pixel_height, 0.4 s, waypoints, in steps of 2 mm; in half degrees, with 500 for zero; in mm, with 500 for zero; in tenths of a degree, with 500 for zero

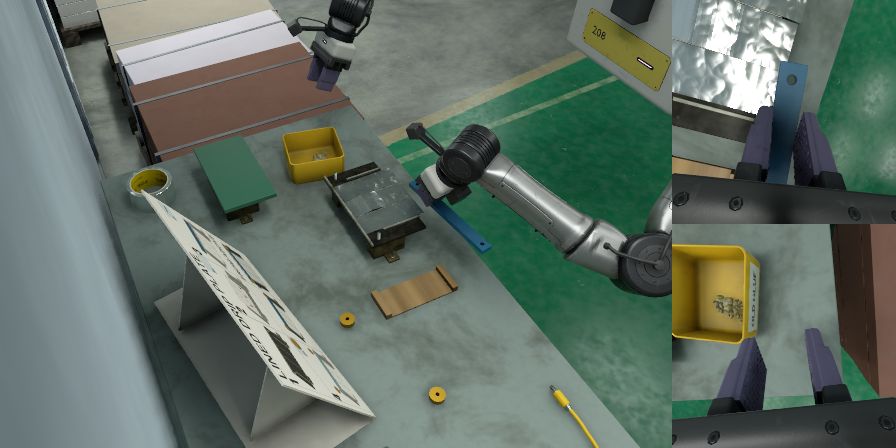R -46 805 1208, -38 88 -27, -46 8 89, 36. L 171 837 876, -25 89 39, 84 -1 54, 21. Base. Camera 1806, -1 72 69, 100 1 0

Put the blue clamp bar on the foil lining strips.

R320079500500500500500 L370174487500513500479 B500500500
